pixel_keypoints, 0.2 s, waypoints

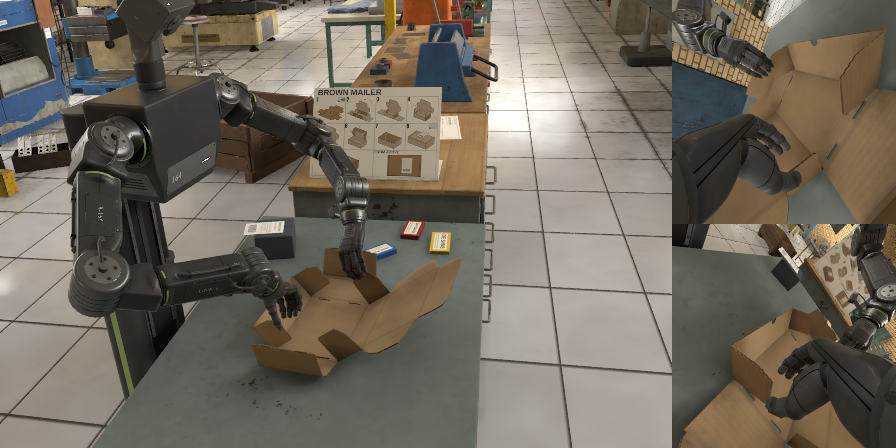R -118 210 1458, 20 90 38, 20 -41 89, 33, tips 13 17 104, 17 62 105, 4 64 105, -11 63 103, -23 65 92. L 56 115 1624, 40 87 29, 44 -45 77, 31, tips 13 -19 104, 18 -62 105, 4 -64 105, -11 -63 102, -23 -65 92. Base. Camera 900, -6 -90 -43

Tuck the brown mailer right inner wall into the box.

R434590511443671509450649512t499498500i500500501m500497499r500500500l500500500 L503522509527575510517593506t500502500i500499500m500502500r500500500l500500500 B500500500
